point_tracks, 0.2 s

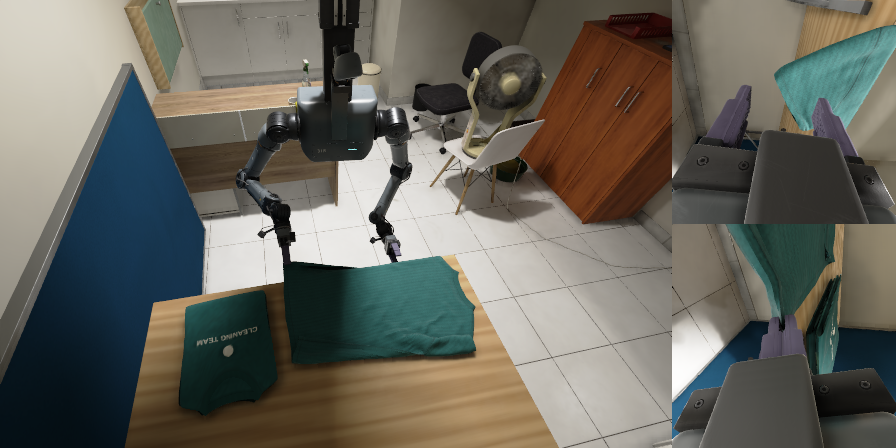R -189 147 1250, 18 94 -29, 9 -31 -95, 4. L 295 171 1558, 19 67 -72, -1 -73 -68, 69. Base. Camera 1838, 1 -67 -75
0: (282.1, 231.7, 1.285)
1: (286.3, 261.6, 1.262)
2: (286.0, 260.4, 1.239)
10: (388.3, 240.8, 1.644)
11: (397.2, 252.3, 1.528)
12: (394.9, 264.3, 1.588)
base: (0.000, 0.000, 0.000)

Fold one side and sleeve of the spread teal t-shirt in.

0: (282.1, 231.7, 1.286)
1: (286.3, 261.7, 1.262)
2: (286.0, 260.4, 1.239)
10: (388.3, 241.2, 1.644)
11: (397.1, 252.8, 1.527)
12: (394.9, 264.8, 1.588)
